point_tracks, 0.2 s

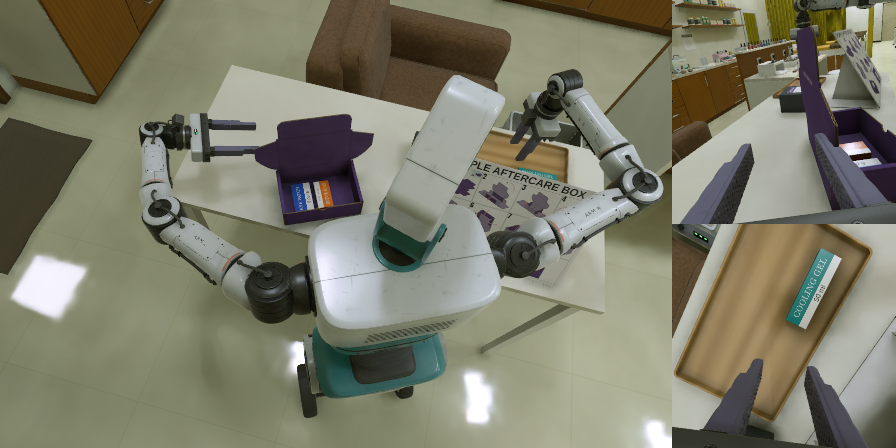R 531 -219 1285, -6 44 90, 9 90 -43, 48. L -230 -238 1224, 95 -5 31, 19 88 -43, 70. Base. Camera 1165, 5 -44 -90
0: (536.6, 121.0, 1.178)
1: (514.3, 138.1, 1.300)
2: (520.4, 157.4, 1.271)
10: (207.2, 136.7, 1.186)
11: (254.0, 150.4, 1.205)
12: (250.4, 124.2, 1.243)
base: (0.000, 0.000, 0.000)

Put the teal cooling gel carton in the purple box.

0: (552.3, 131.2, 1.195)
1: (531.0, 147.2, 1.317)
2: (532.9, 166.2, 1.287)
10: (207.2, 136.7, 1.187)
11: (254.0, 150.5, 1.205)
12: (250.4, 124.3, 1.244)
